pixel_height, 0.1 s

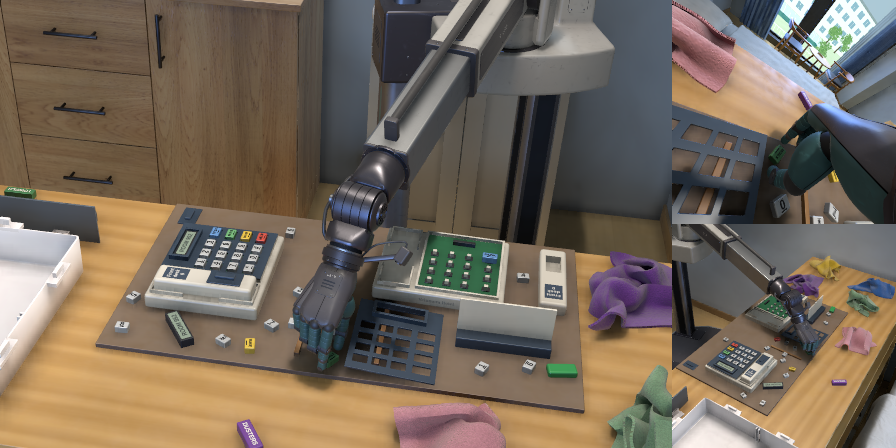R 21 996 1175, 0 100 -1, -47 0 -88, 20, tips 15 21 122, 15 75 123, 6 36 86, -8 31 78, -18 32 70. Base. Camera 1025, 2 54 84, 100 -3 0

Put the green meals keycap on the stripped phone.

R329353025500500500501t500500500m500499500r500500500l501500500
